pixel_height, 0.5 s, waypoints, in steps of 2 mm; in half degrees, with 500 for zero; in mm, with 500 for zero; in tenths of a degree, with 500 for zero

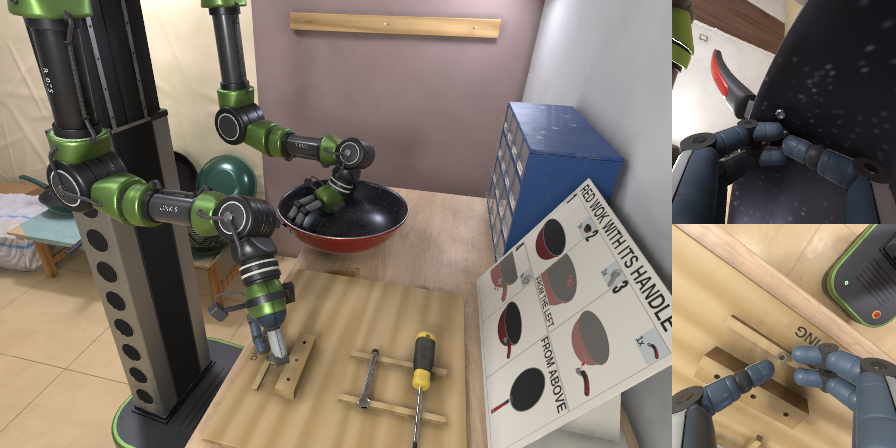R -98 539 505, 3 100 -5, -44 6 90, 16, tips 0 -17 130, 12 16 131, -12 16 130. L -91 503 857, -70 44 -56, 18 87 46, 0, tips 0 7 127, 12 -9 130, -12 -3 128. Base. Camera 1439, 1 49 87, 100 -2 0

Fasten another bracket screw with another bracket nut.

R271357448500500500501t500500500i500500500m500500501 L292230468t500495497i500507496m500501500 B500500500
